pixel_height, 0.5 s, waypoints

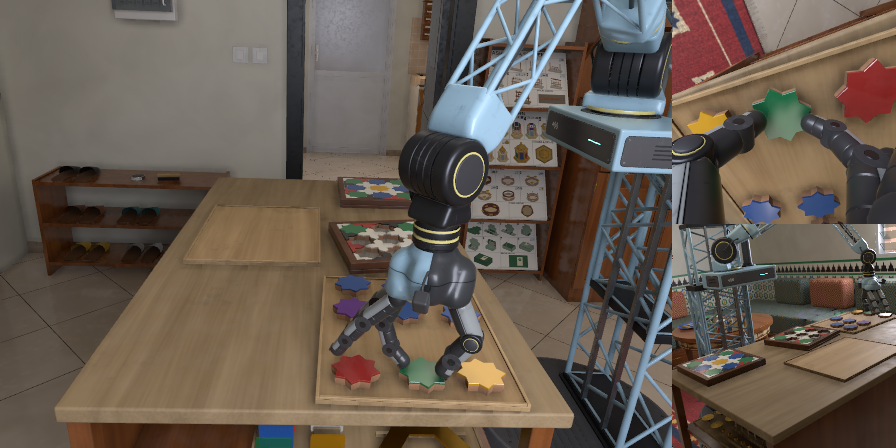R 139 424 616, 1 100 0, -93 1 36, 35, tips 0 -30 175, 30 117 163, 0 28 177, -30 116 164. Base. Camera 466, 1 34 94, 100 -4 0

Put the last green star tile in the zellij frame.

R420332071500499500485t500508498i500493505m500486496r500495503 B500500500
